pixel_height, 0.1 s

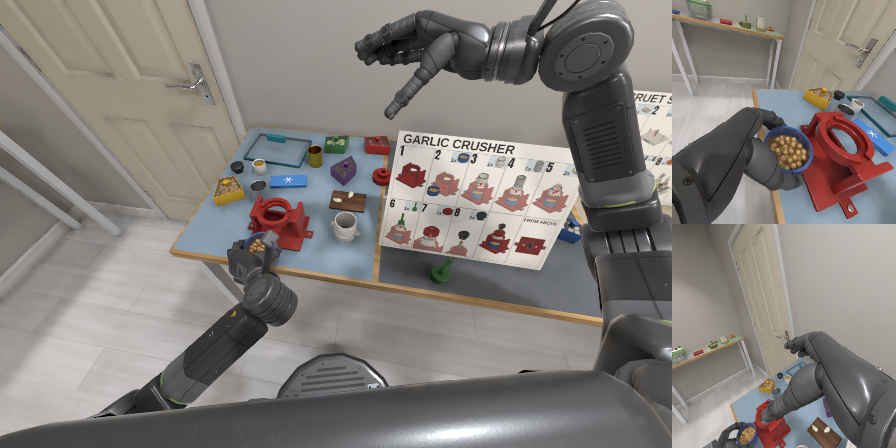R 59 162 379, -83 55 -8, -30 -33 89, 96, tips 15 -12 123, 21 106 124, 4 106 125, -13 107 122, -28 104 102. L -189 540 322, 12 66 74, 99 1 -17, 73, tips 15 -3 124, 24 -91 125, 6 -91 125, -10 -43 56, -22 -41 51. Base. Head -5 53. Camera 598, 0 81 59, 100 0 0

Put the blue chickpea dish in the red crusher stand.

R377077436500500500500 L268242048500501499485t502470497i499515500m500516498r500499500l501501501
